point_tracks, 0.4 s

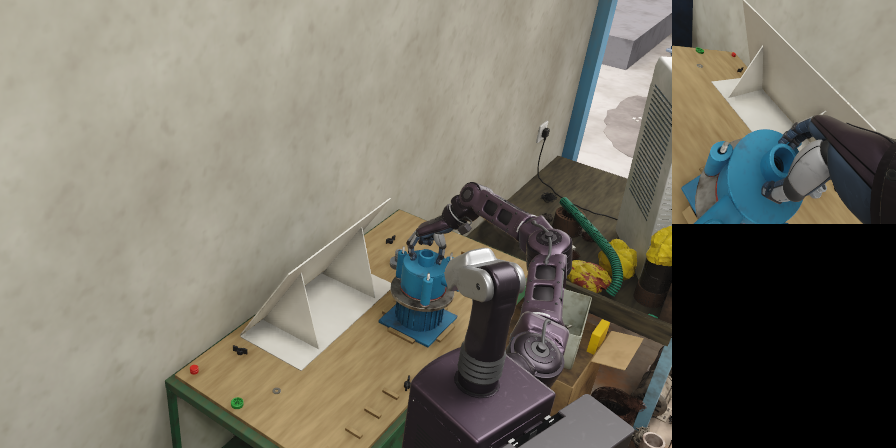R 220 82 1781, -5 89 46, -94 -20 27, 49, tips 13 9 105, 20 70 106, 5 70 105, -8 34 55, -18 33 49. Base. Camera 1238, 5 -84 -54
0: (430.7, 212.6, 1.726)
1: (438.9, 259.5, 1.771)
2: (411.5, 253.6, 1.790)
3: (0.013, 0.009, 0.105)
4: (0.020, 0.070, 0.106)
5: (0.005, 0.070, 0.105)
6: (-0.008, 0.034, 0.055)
7: (-0.018, 0.033, 0.049)
base: (0.000, 0.000, 0.000)

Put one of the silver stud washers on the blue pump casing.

0: (431.3, 210.0, 1.710)
1: (439.5, 255.4, 1.765)
2: (412.1, 249.0, 1.783)
3: (0.012, 0.009, 0.105)
4: (0.019, 0.070, 0.105)
